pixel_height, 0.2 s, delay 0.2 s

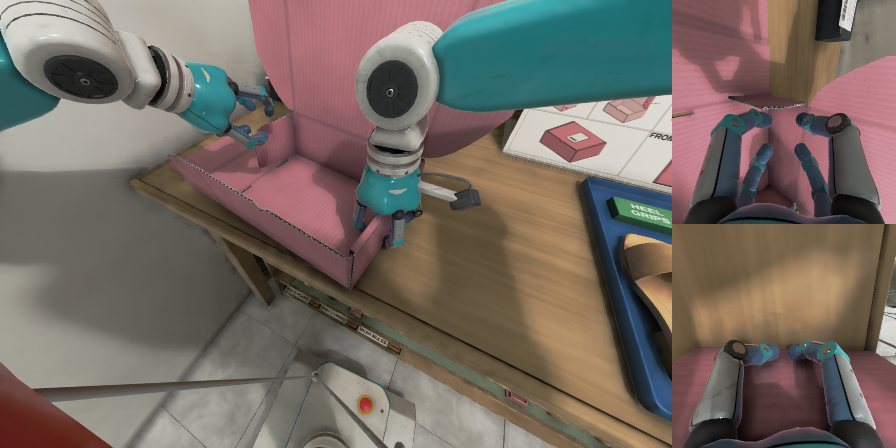R 76 285 215, 8 100 -4, -98 7 -19, 14, tips 0 -16 119, 15 0 119, 0 11 117, -11 0 117. L -137 185 375, 39 63 67, -38 -55 75, 40, tips 0 27 123, 26 0 123, 0 -27 123, -27 0 123. Base. Head 22 51. Camera 306, 0 78 63, 100 0 0

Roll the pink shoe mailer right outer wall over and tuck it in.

R382231018500500500486t500511494i481500489m500487491r513500492 L253113131500500500511t500506500i507500500m500494500r493500500 B500500500 E499500
